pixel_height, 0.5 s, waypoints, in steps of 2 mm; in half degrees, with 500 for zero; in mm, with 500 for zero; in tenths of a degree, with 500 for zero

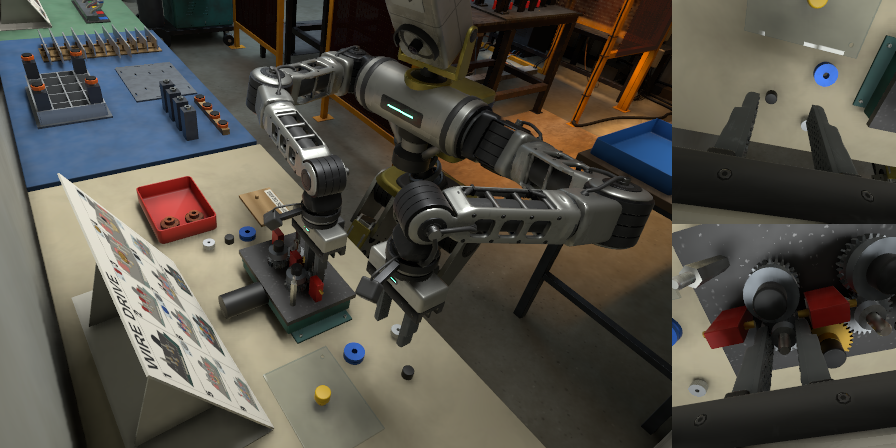R 21 618 636, 0 100 0, -54 0 84, 21. L 138 535 445, 0 100 0, -54 0 84, 44. Base. Camera 1517, 6 62 78, 100 -10 0

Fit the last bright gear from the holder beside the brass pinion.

R313269448500500500510 L392324491 B500500500
